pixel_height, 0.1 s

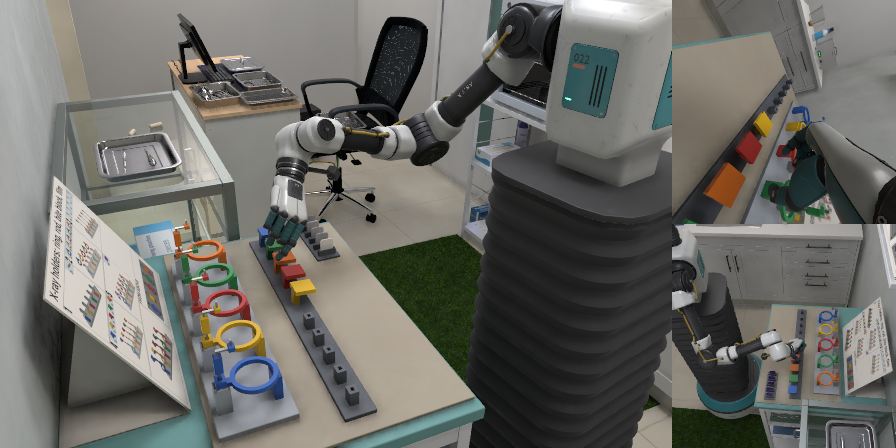R -126 580 973, -47 86 -21, 37 -2 -93, 29, tips 15 16 124, 15 77 125, 6 43 74, -10 40 66, -21 40 59. Base. Camera 686, 0 48 88, 100 1 0

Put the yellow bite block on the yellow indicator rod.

R288262094500500500499t500500500i499500500m500499499r500500500l500500499 B500500500
